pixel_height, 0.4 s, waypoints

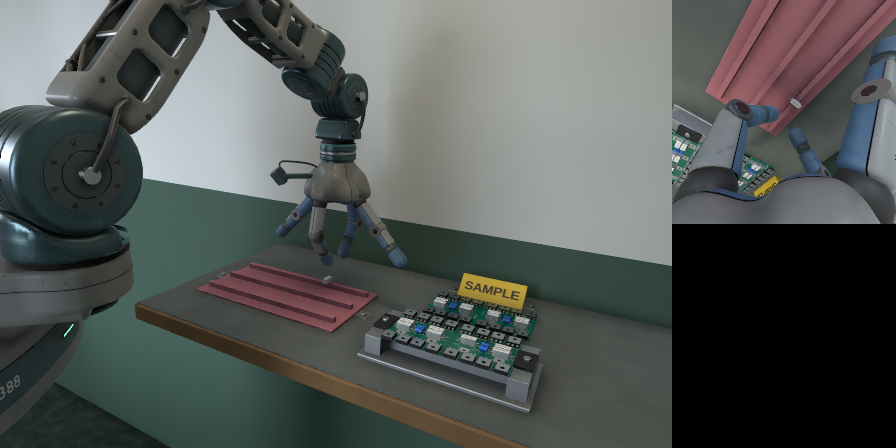R 6 263 762, 0 100 0, 59 0 81, 26, tips 0 -22 158, 124 0 138, 0 23 157, -124 0 138. Base. Camera 341, 1 27 96, 100 -3 0

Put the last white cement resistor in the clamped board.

R327259057501490501499t500500500i500500501m500499500 B500500500
